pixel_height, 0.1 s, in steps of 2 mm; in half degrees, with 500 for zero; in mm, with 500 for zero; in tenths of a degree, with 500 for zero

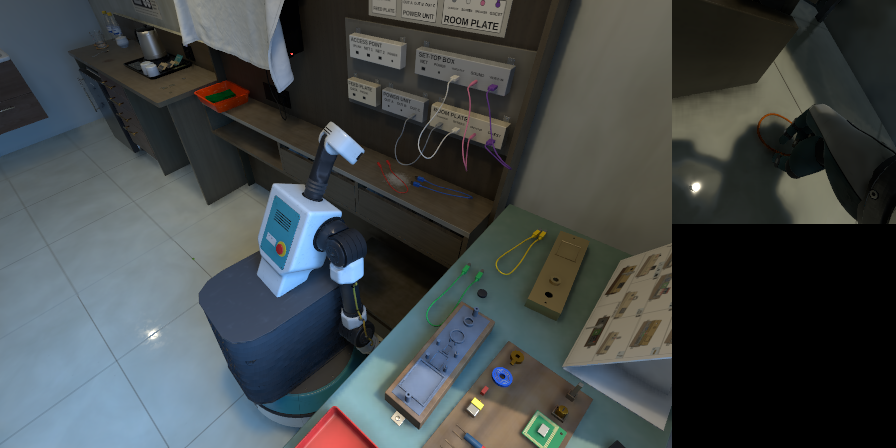R 167 1619 692, -6 100 -4, 97 5 -23, 7, tips 15 31 124, 15 63 126, 6 44 74, -10 40 66, -22 39 60. Base. Camera 1643, -5 68 73, 100 7 0

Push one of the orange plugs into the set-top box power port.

R400383010500500500499t500501500i500500500m500500500r500500500l500500500 B500500500
